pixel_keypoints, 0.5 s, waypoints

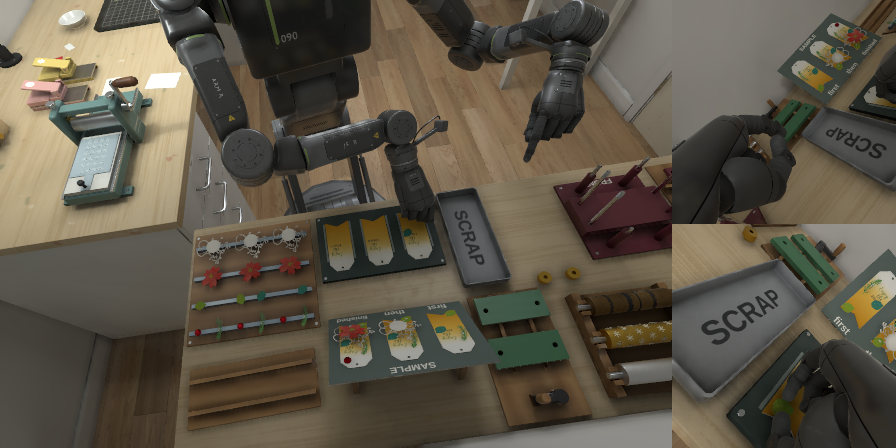R 195 -27 845, 10 50 86, 38 78 -50, 4, tips 17 33 107, 18 60 107, 6 44 68, -10 41 61, -21 40 55. L 411 -170 734, 0 71 70, 32 -67 67, 0, tips 33 -78 94, 29 -110 122, 6 -40 64, -10 -38 59, -22 -38 55. Base. Camera 747, -9 -50 -86

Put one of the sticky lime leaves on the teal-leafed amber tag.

R584442511578481508581489512t500500499i500501500m500500502r500500500l500500501 L720292500t500500500i500500500m500500500r500500500l500500500 B500500500
